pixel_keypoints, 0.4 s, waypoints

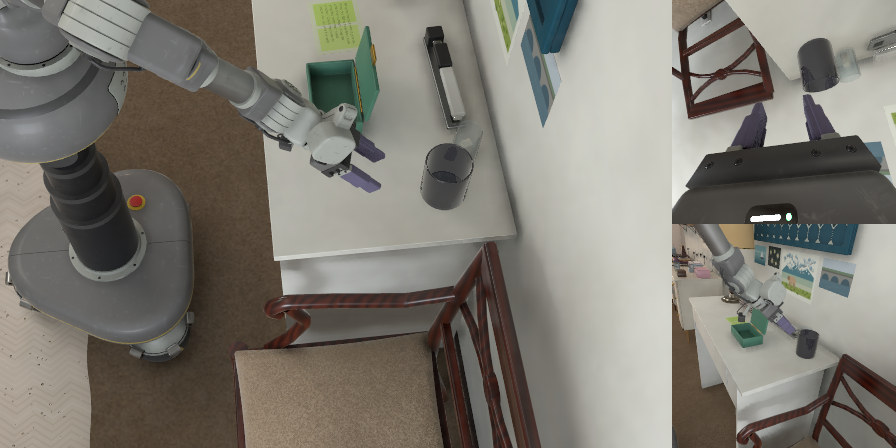R 64 -93 1533, 71 43 56, 14 -87 48, 52. Camera 1487, 1 -47 -88

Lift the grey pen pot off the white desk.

R527367537573438533577388532
